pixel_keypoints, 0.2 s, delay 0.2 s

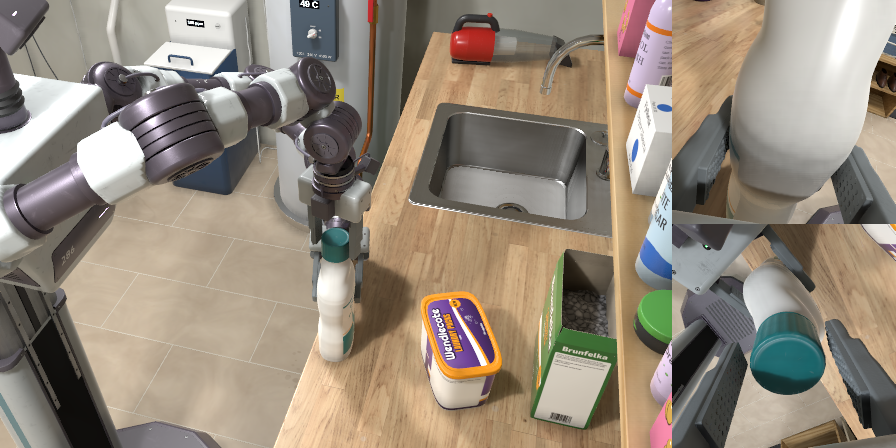R -1 36 1126, 2 75 66, 85 33 -40, 64. L 1 132 1203, -6 86 -52, -100 -3 6, 64. Camera 1925, -1 -75 -66

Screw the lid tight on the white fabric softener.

R497448500474536480523528518 L503522500479607500519610500
